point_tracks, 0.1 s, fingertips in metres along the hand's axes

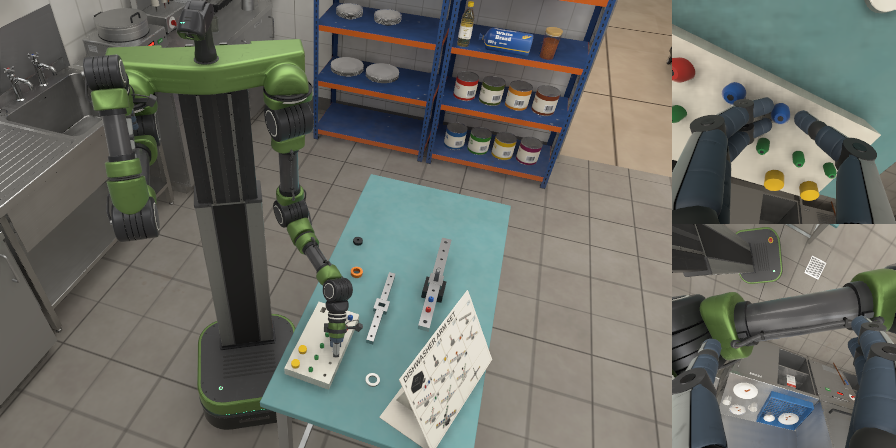R -527 -217 1384, -3 73 68, 17 67 -72, 126, tips 0 -75 146, 12 74 147, -12 74 147. L -1 424 1822, -3 74 68, 1 68 -74, 21, tips 0 19 145, 12 -19 146, -12 -19 147. Base. Camera 2451, 3 -74 -68
0: (119.4, 97.5, 1.302)
1: (133.4, 123.8, 1.436)
2: (127.7, 155.5, 1.331)
3 thumb: (0.000, -0.075, 0.146)
4 index: (0.012, 0.074, 0.147)
5 middle: (-0.012, 0.074, 0.147)
10: (335.8, 326.4, 1.741)
11: (334.7, 352.9, 1.807)
12: (334.7, 342.7, 1.837)
13 thumb: (0.000, 0.019, 0.145)
14 index: (0.012, -0.019, 0.146)
15 middle: (-0.012, -0.019, 0.147)
base: (0.000, 0.000, 0.000)

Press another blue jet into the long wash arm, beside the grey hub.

0: (119.3, 97.5, 1.303)
1: (133.3, 123.8, 1.437)
2: (127.5, 155.5, 1.331)
10: (335.8, 326.5, 1.742)
11: (334.7, 352.0, 1.811)
12: (334.7, 343.8, 1.836)
13 thumb: (0.000, 0.014, 0.145)
14 index: (0.012, -0.014, 0.146)
15 middle: (-0.012, -0.014, 0.147)
